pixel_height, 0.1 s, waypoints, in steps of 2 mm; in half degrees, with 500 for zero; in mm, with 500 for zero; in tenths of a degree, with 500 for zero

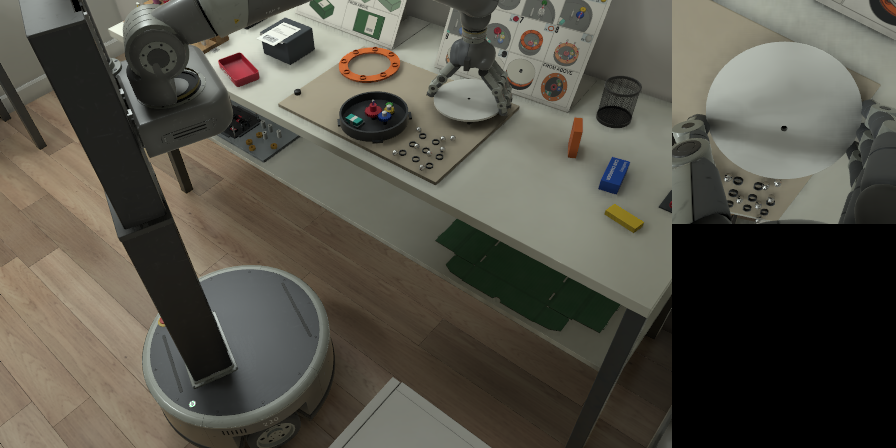R 271 959 1353, 0 100 0, 92 0 -38, 152, tips 0 -103 170, 30 98 173, 0 102 172, -30 97 174. Base. Camera 1847, -7 72 69, 100 9 0

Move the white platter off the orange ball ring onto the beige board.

R468098441501501500500t500508504i500497501m500491504r500497501
